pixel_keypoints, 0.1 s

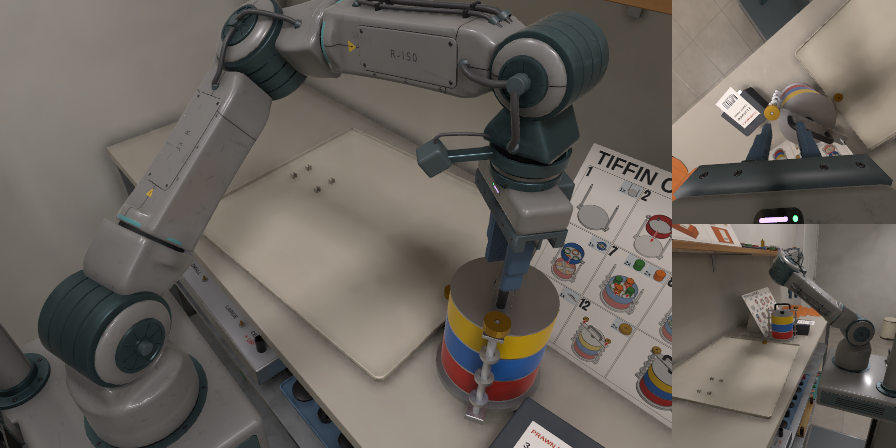R 181 44 548, 5 76 65, -11 -64 76, 34. Base. Camera 668, -5 -76 -64

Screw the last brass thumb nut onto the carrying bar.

R679386534679550528641500532 B500500500
